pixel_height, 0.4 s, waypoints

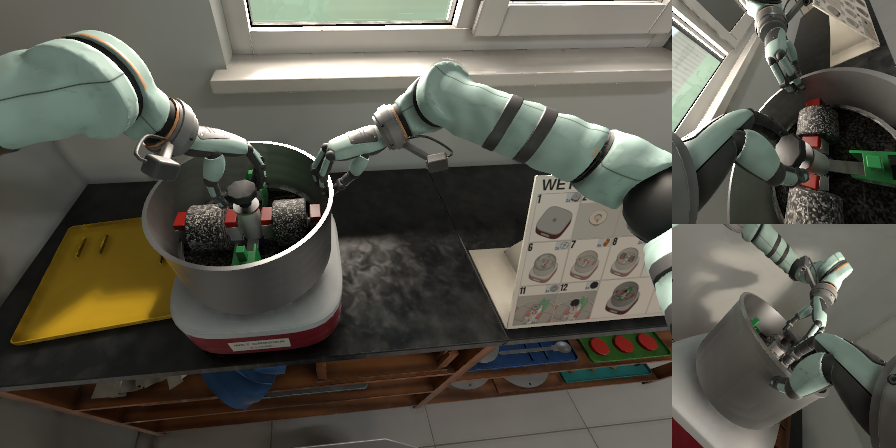R -8 311 348, -37 93 -7, -91 -37 -18, 0, tips 13 32 103, 18 44 104, 3 44 105. L -139 295 322, 0 100 -3, -68 -2 -74, 49, tips 13 -9 105, 18 -71 105, 3 -70 105. Base. Camera 564, 1 75 66, 100 -1 0

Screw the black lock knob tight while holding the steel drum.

R327187253500500500501t501514495i499493497m501493496 L240190269500390500499t499500500i500500500m500500500 B500500500
